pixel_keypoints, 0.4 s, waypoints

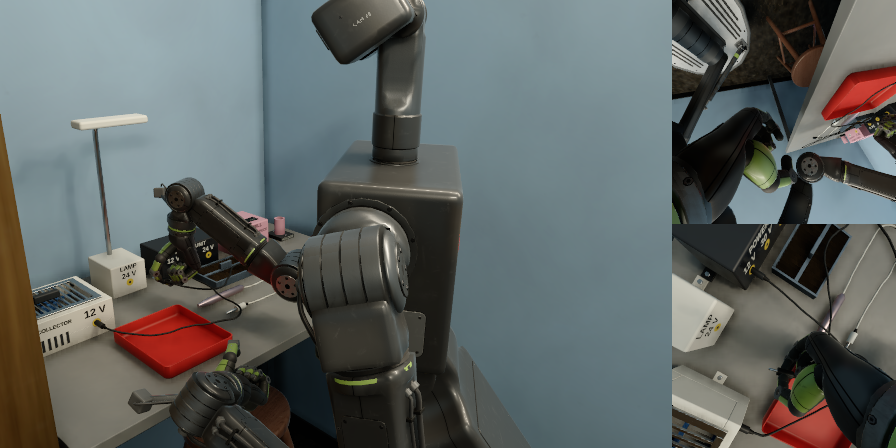R -396 136 1238, -58 81 -13, 45 44 78, 0, tips 17 35 107, 19 54 108, 6 45 63, -10 43 56, -22 42 51. L -160 224 933, 7 -51 86, -13 -86 -50, 14, tips 17 -27 106, 17 -67 107, 7 -44 74, -10 -41 66, -22 -39 59. Base. Camera 624, 2 -94 -33

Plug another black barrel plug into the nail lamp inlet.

R353541511316598516322604514t504524484i505478483m500500500r500500500l500500500 L388781500403683499407709501t500501500i500500500m500500500r500500500l500500500 B500500500
